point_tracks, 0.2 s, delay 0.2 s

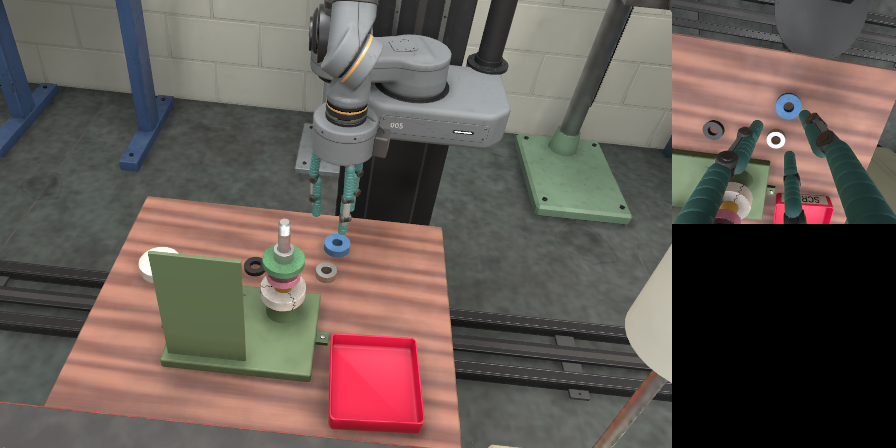R 1 -19 1023, -7 74 67, 68 -46 57, 56. Base. Camera 1499, 8 -74 -67
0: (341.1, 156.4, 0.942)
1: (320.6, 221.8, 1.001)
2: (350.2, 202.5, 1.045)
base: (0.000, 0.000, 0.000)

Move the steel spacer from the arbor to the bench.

0: (332.2, 122.6, 0.853)
1: (312.5, 195.2, 0.914)
2: (340.7, 178.0, 0.952)
